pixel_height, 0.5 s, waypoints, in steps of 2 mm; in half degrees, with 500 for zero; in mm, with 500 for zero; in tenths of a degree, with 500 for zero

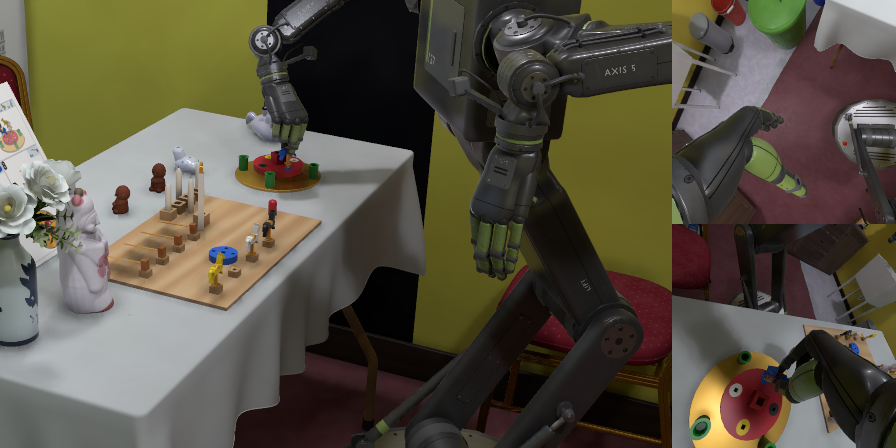R -51 813 2201, -5 99 10, 55 11 -83, 3, tips 14 30 124, 17 52 125, 6 45 63, -10 43 56, -22 42 51. L 263 606 1358, 38 83 42, 55 -56 62, 96, tips 15 12 123, 21 -106 124, 4 -106 125, -13 -107 122, -28 -104 102. Base. Camera 1635, 2 41 91, 100 -6 0

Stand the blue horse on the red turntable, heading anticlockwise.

R288150408500500500497t503512497i502488495m500499500r500500500l501500500 L507232515 B500500500
